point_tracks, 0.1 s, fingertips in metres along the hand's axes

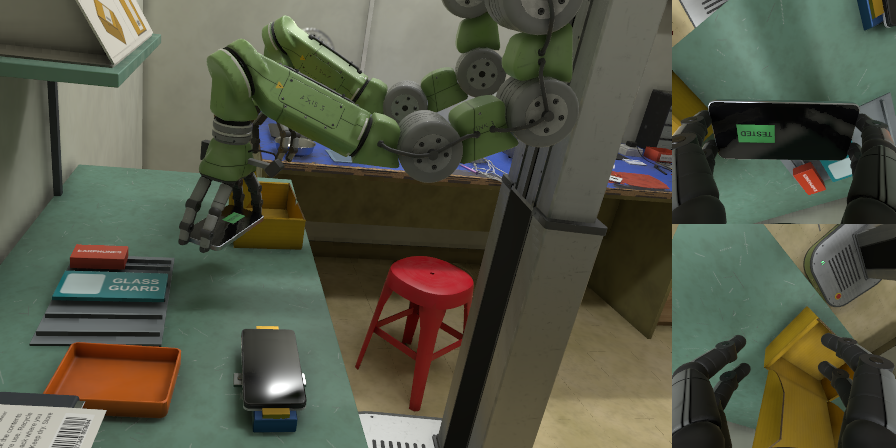R -158 -165 1320, -16 97 20, 83 24 -50, 84, tips 19 -50 146, 18 50 147, -18 49 147, -18 -50 147. L -186 3 953, -17 90 40, -36 33 -87, 126, tips 19 82 141, 18 -83 141, -18 -83 141, -18 83 141. Base. Camera 1336, 13 -92 -38
0: (273.4, 97.5, 1.296)
1: (248.8, 146.6, 1.346)
2: (283.8, 154.7, 1.294)
3 thumb: (0.019, -0.050, 0.146)
4 index: (0.018, 0.050, 0.147)
5 middle: (-0.018, 0.049, 0.147)
6 ring: (-0.018, -0.050, 0.147)
10: (228.7, 155.6, 0.904)
11: (197.0, 240.3, 0.889)
12: (244.0, 210.9, 1.017)
13 thumb: (0.019, 0.082, 0.141)
14 index: (0.018, -0.083, 0.141)
15 middle: (-0.018, -0.083, 0.141)
16 ring: (-0.018, 0.083, 0.141)
base: (0.000, 0.000, 0.000)

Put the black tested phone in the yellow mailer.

0: (273.2, 97.5, 1.296)
1: (248.7, 146.6, 1.346)
2: (283.8, 154.7, 1.293)
4 index: (0.018, 0.049, 0.146)
5 middle: (-0.018, 0.050, 0.147)
10: (244.5, 151.8, 0.933)
11: (224.9, 236.5, 0.913)
12: (249.4, 204.8, 1.047)
13 thumb: (0.019, 0.067, 0.147)
14 index: (0.018, -0.062, 0.148)
15 middle: (-0.018, -0.063, 0.148)
16 ring: (-0.018, 0.062, 0.148)
